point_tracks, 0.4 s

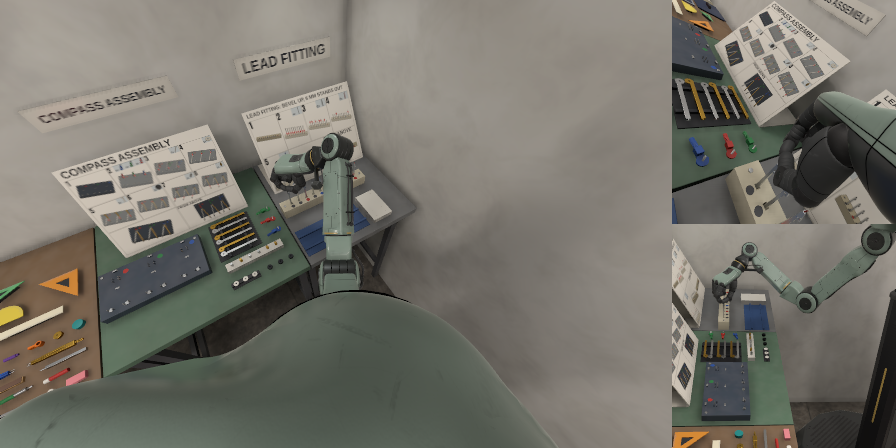R -169 -116 826, -23 51 83, -92 -39 -2, 0, tips 22 50 127, 26 62 129, 8 54 76, -13 52 68. Base. Head 14 56. Camera 1532, 0 -56 -83
0: (287.9, 163.8, 0.726)
1: (288.2, 190.0, 0.826)
2: (282.8, 187.8, 0.826)
3: (0.022, 0.050, 0.127)
4: (0.026, 0.062, 0.129)
5: (0.008, 0.054, 0.076)
6: (-0.013, 0.052, 0.068)
base: (0.000, 0.000, 0.000)
head: (0.250, 0.980)

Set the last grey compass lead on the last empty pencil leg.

0: (288.5, 166.5, 0.737)
1: (288.8, 192.1, 0.836)
2: (283.4, 189.9, 0.836)
3: (0.026, 0.071, 0.113)
4: (0.030, 0.042, 0.115)
5: (0.008, 0.053, 0.077)
